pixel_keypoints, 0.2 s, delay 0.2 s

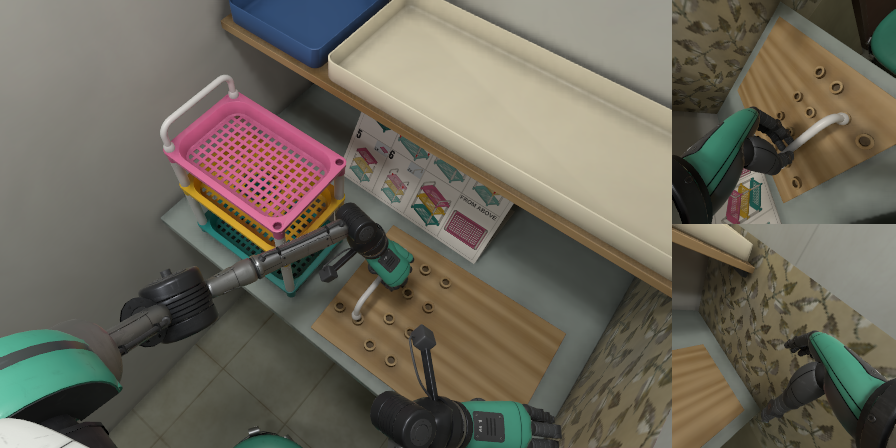R 243 283 726, 34 39 85, 94 -7 -34, 96, tips 15 -12 123, 21 106 124, 4 106 125, -13 107 122, -28 104 102. L 102 109 1083, -3 17 98, -77 -63 9, 6, tips 15 -36 124, 24 -58 126, 6 -56 125, -10 -40 61, -21 -40 55. Camera 1094, 0 -50 -87

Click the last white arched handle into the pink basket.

R663784499627788499711796499t500500500i500500500r500500500 L555566496544569496552577497t502482494i498510496m500507497r500499497l500499497
